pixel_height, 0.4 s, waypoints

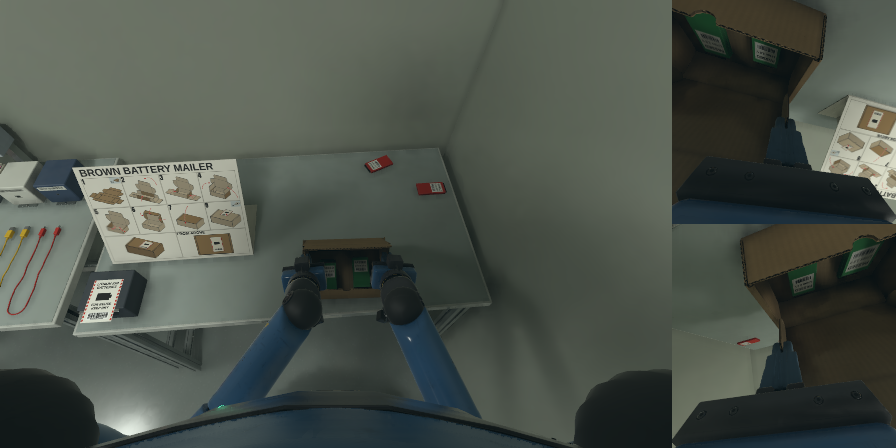R 129 747 374, 0 63 77, -100 -6 5, 2. L -76 745 367, -6 64 77, -99 5 -12, 2. Base. Head 0 57. Camera 896, 0 84 54, 100 0 0

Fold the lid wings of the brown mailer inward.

R385267124525500501498 L306269125525500501498 B500500500 E500500
